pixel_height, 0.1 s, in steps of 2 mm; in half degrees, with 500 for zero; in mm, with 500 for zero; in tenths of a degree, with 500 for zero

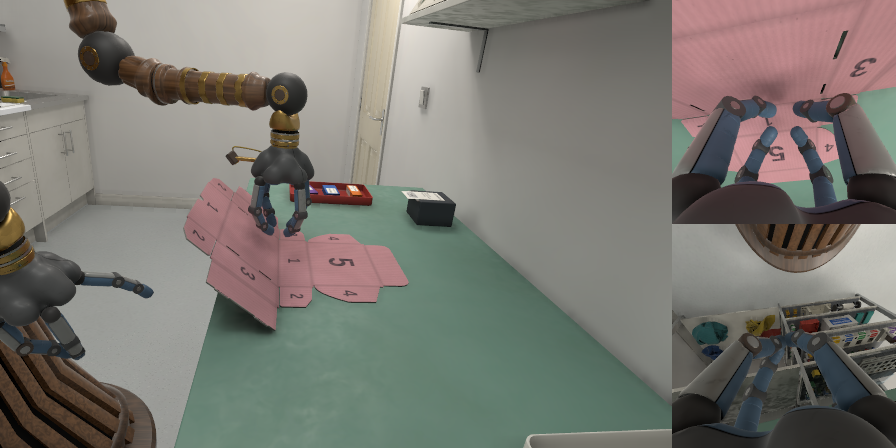R -399 470 552, 19 96 22, 63 -29 72, 127, tips 0 -8 178, 13 0 180, 0 139 161, -13 1 180. L -93 336 838, 0 100 0, -69 0 73, 39, tips 0 31 177, 28 0 177, 0 -28 177, -28 0 177. Base. Camera 1266, 3 36 93, 100 -9 0

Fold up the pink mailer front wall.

R072346396500500500499t500500500i494500497m500502499r506499497 L272229459500484500507t500502502i504500502m500495502r495500502 B500500500
